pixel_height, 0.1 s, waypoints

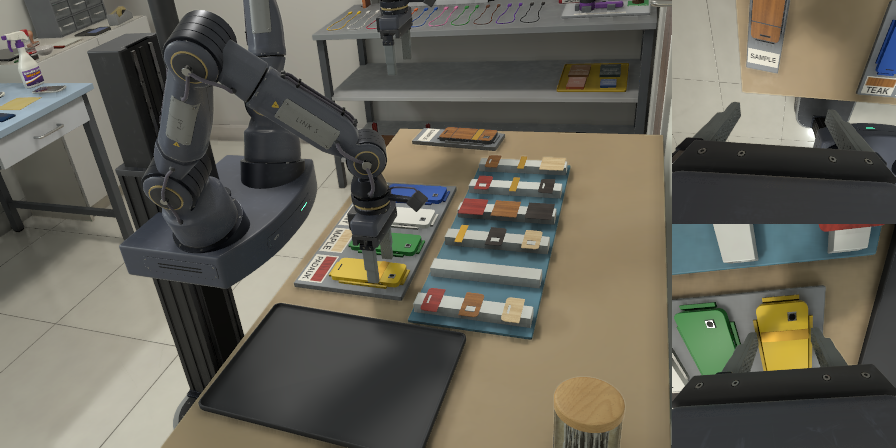R -13 676 1006, 0 100 0, -38 0 -93, 68. L 90 484 1591, 0 100 0, -38 0 -92, 110. Base. Camera 712, -7 50 86, 99 14 0

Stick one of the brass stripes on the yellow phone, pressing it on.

R379261040500500500460 L399061229500501500500 B501500501
